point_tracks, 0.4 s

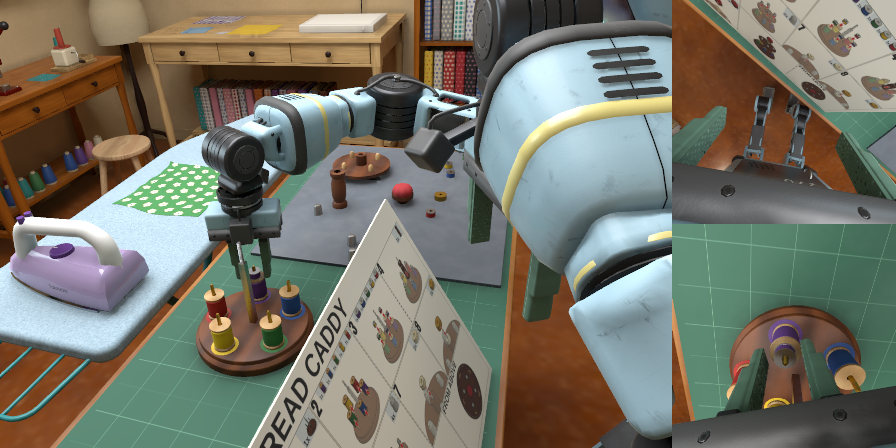R -137 75 884, 6 86 51, 100 -6 -2, 34. L 154 37 486, 7 85 52, -17 -50 85, 110. Base. Camera 592, -7 -85 -52
0: (241.4, 205.2, 0.822)
1: (236.3, 269.5, 0.885)
2: (268.7, 267.7, 0.883)
10: (518.5, 140.1, 0.424)
11: (476.3, 227.1, 0.541)
12: (539.5, 308.8, 0.430)
base: (0.000, 0.000, 0.000)

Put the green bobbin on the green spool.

0: (252.5, 178.6, 0.823)
1: (245.9, 244.3, 0.887)
2: (280.6, 242.3, 0.885)
